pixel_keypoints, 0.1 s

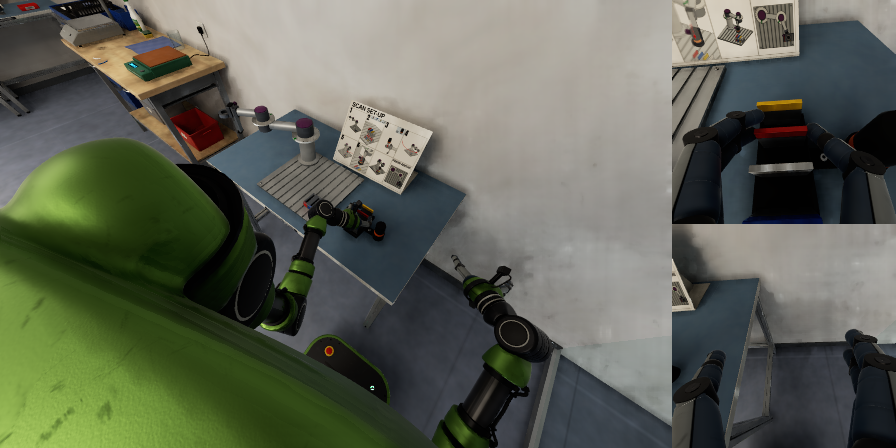R 422 143 658, 49 -23 84, 81 49 -33, 126, tips 0 -75 146, 12 74 147, -12 74 147. L 116 -43 949, 54 -22 82, 70 66 -28, 49, tips 0 32 146, 12 -30 146, -12 -36 147. Base. Camera 1628, 0 -56 -83

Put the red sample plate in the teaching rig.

R644600501t500500500i500500500m500500500 L513492500529488505523480496t500479492i500513496m500520495 B500500500
